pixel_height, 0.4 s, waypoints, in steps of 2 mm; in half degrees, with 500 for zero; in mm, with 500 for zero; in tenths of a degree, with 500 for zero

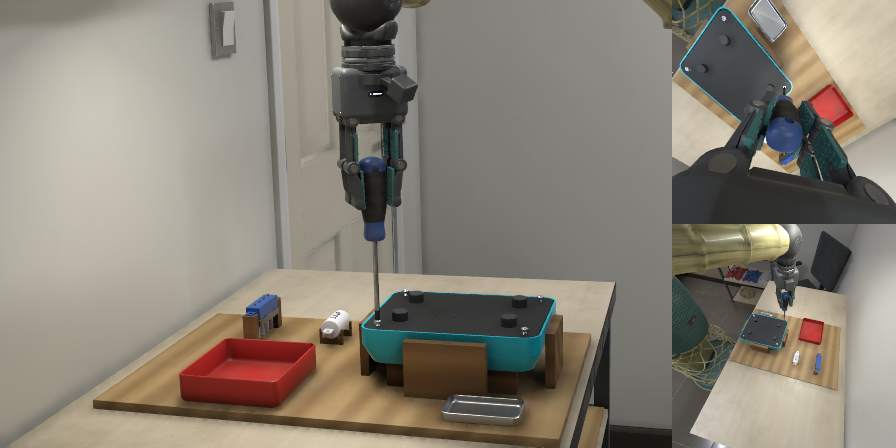R 34 230 1297, 0 100 0, -97 0 -24, 31. Base. Camera 1339, -1 20 98, 100 4 0

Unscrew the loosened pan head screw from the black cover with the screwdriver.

R369192553500394500492 B500500500
